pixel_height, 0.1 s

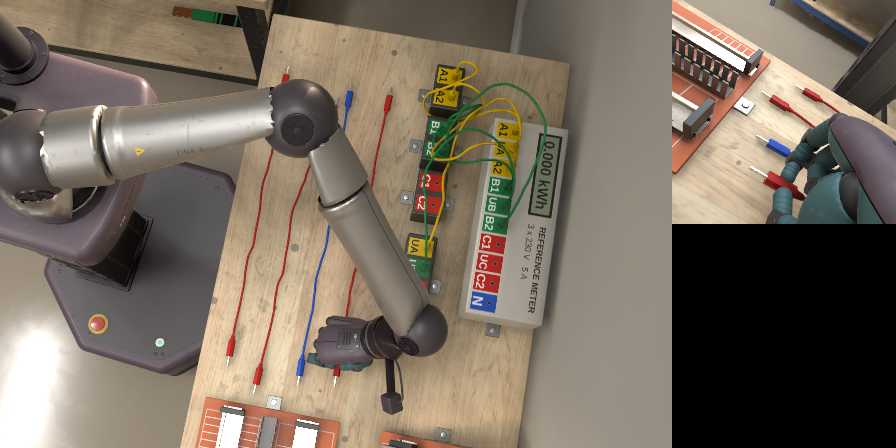R -18 1395 46, -2 98 -21, -99 0 13, 0, tips 18 37 106, 19 56 108, 6 45 63, -10 43 56, -22 42 51. Base. Camera 1435, -1 98 20, 100 2 0

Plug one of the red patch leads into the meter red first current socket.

R345358079510515487501t503524482i506476480m500500500r500500500l500500500 B500500500
